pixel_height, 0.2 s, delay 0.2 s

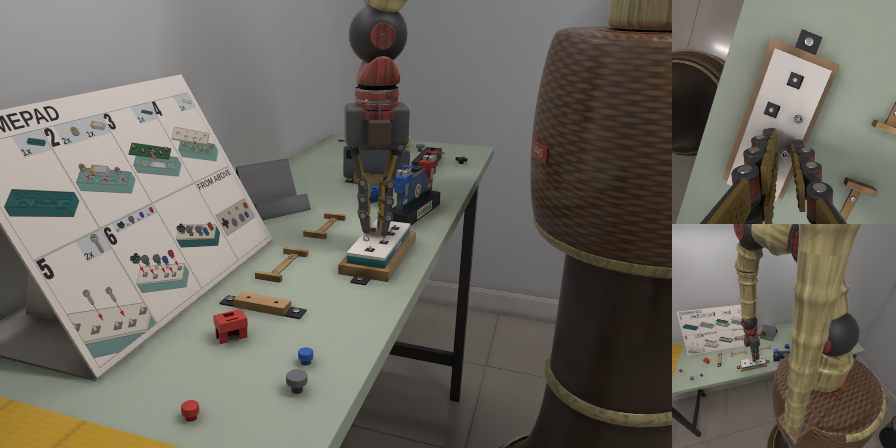R 61 328 898, 1 100 -1, -100 1 -5, 13. Base. Camera 382, 0 35 94, 100 0 0

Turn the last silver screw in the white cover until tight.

R374220053500476500500 B500500500
